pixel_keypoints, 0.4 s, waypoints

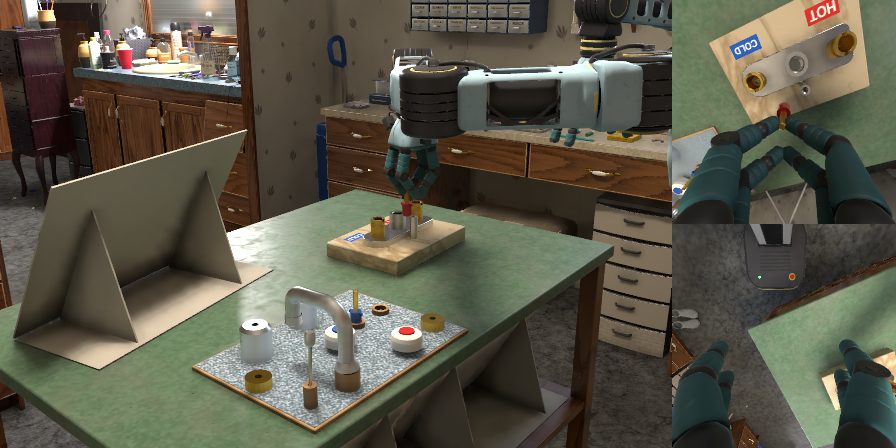R 454 -162 1289, 3 95 32, -90 16 -40, 112, tips 19 -66 131, 19 66 131, -19 66 131, -19 -66 131. L 141 -63 1332, 3 95 31, 88 -17 44, 2, tips 19 7 130, 19 -11 131, -19 -6 130, -19 5 130. Base. Camera 1356, -3 -95 -32

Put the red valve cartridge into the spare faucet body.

R758261500780357500724369500 L585330568587420567580421569t500488495i500520490m500516491r500484491 B500500500
